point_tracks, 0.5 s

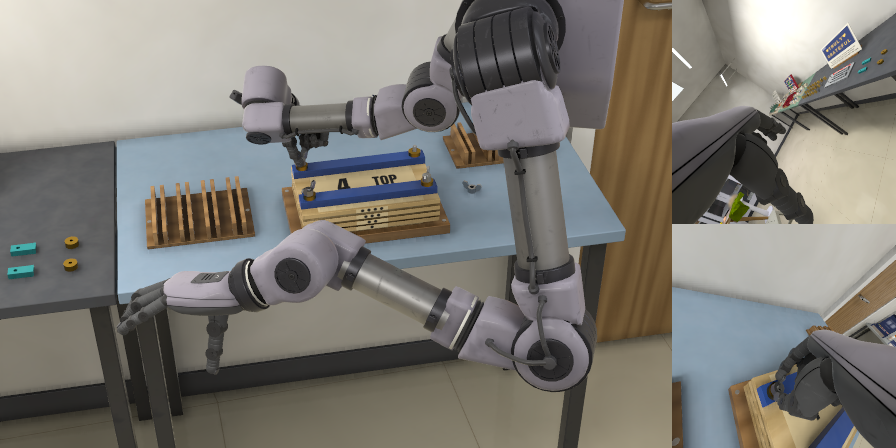R -67 -131 2128, 1 81 59, 64 -46 61, 4, tips 6 34 123, 22 62 125, 5 44 70, -11 40 62, -27 37 56. L -208 152 1422, -42 81 41, 86 50 -11, 96, tips 15 12 123, 26 -105 124, 5 -106 125, -16 -106 122, -40 -102 103. Base. Camera 1264, -3 -81 -59
0: (298.0, 100.4, 2.057)
1: (295.8, 157.5, 2.120)
2: (304.2, 152.2, 2.135)
3: (0.006, 0.034, 0.123)
4: (0.022, 0.062, 0.125)
5: (0.005, 0.044, 0.070)
6: (-0.011, 0.040, 0.062)
7: (-0.027, 0.037, 0.056)
10: (207.7, 266.6, 1.372)
11: (211.7, 363.8, 1.416)
12: (135.3, 318.1, 1.428)
13: (0.015, 0.012, 0.123)
14: (0.026, -0.105, 0.124)
15: (0.005, -0.106, 0.125)
16: (-0.016, -0.106, 0.122)
17: (-0.040, -0.102, 0.103)
base: (0.000, 0.000, 0.000)

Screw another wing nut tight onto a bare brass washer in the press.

0: (298.3, 100.5, 2.054)
1: (296.5, 156.7, 2.120)
2: (305.7, 153.8, 2.128)
3: (0.016, 0.036, 0.123)
4: (0.022, 0.058, 0.124)
5: (0.005, 0.044, 0.065)
6: (-0.011, 0.041, 0.058)
7: (-0.027, 0.038, 0.053)
10: (208.5, 267.1, 1.372)
11: (212.6, 364.3, 1.415)
12: (136.2, 318.7, 1.427)
